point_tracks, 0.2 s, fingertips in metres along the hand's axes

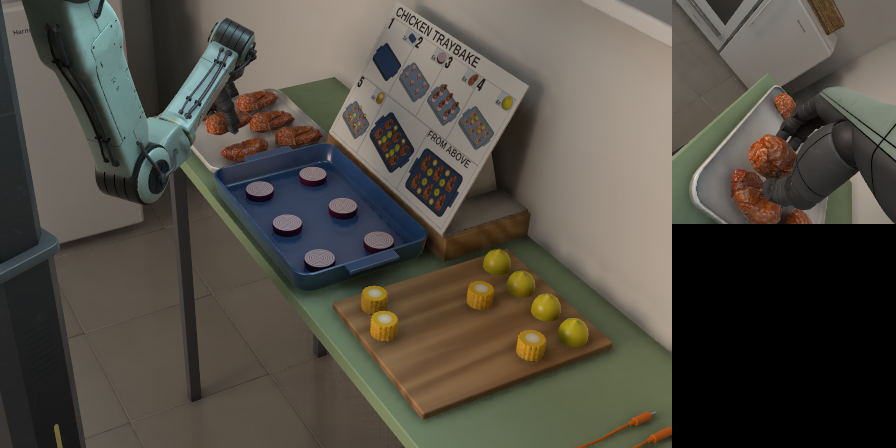R -229 -216 2020, 19 72 67, -55 -49 68, 49, tips 20 22 149, 31 91 150, 8 89 150, -13 50 70. Base. Camera 1900, 2 -83 -56
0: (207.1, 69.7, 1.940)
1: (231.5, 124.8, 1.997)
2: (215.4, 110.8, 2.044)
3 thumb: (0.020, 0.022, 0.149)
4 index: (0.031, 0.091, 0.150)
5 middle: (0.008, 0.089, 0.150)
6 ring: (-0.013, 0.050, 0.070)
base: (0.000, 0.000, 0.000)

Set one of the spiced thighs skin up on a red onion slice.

0: (215.4, 79.1, 1.899)
1: (238.2, 133.8, 1.959)
2: (225.6, 122.5, 1.997)
3 thumb: (0.020, 0.035, 0.147)
4 index: (0.030, 0.083, 0.149)
5 middle: (0.008, 0.084, 0.148)
6 ring: (-0.013, 0.050, 0.068)
